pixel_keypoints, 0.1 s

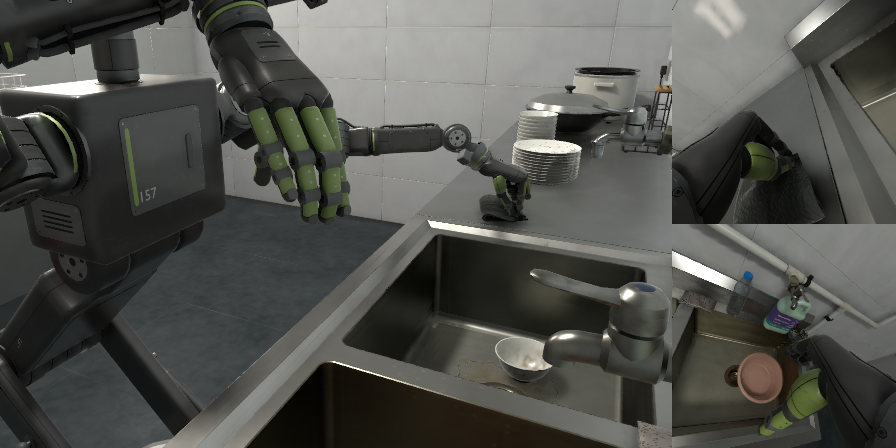R -36 -32 480, 1 93 35, 61 27 -74, 96, tips 15 -12 123, 21 106 124, 4 106 125, -13 107 122, -28 104 102. L 423 -32 1262, 25 93 28, -93 16 32, 0, tips 15 -40 125, 16 -53 126, 6 -44 72, -10 -40 64, -21 -39 58. Camera 1248, -1 -93 -35

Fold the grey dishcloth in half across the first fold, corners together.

R454235499 L673396494673471496682469497t506456473i510544470m500500497r500500497l501500498
